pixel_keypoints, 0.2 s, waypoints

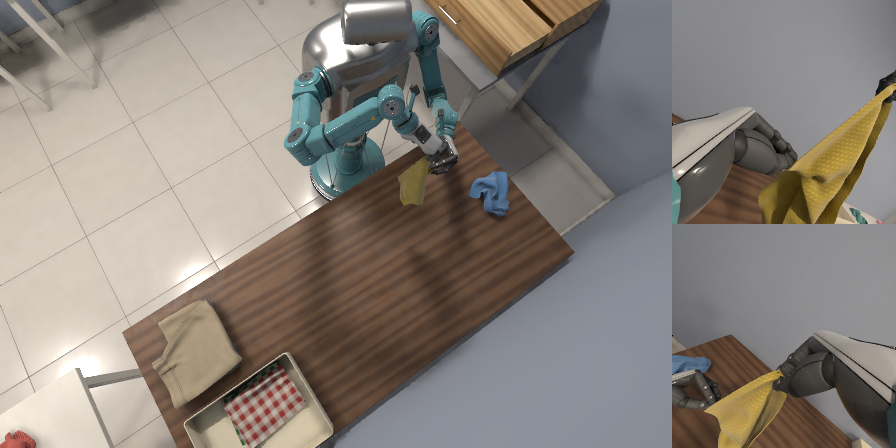R 273 -201 1059, 26 26 93, 69 62 -37, 0, tips 14 43 124, 22 50 126, 6 49 126. L 335 -192 1253, -72 67 -20, -69 -64 34, 0, tips 12 -42 124, 21 -45 124, 3 -52 126. Base. Camera 1487, 0 -29 -96

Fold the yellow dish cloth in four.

R591365499t505532483i497477488m500488493 L619383502594413501598418501t507470486i498515492m501511494 B500500500
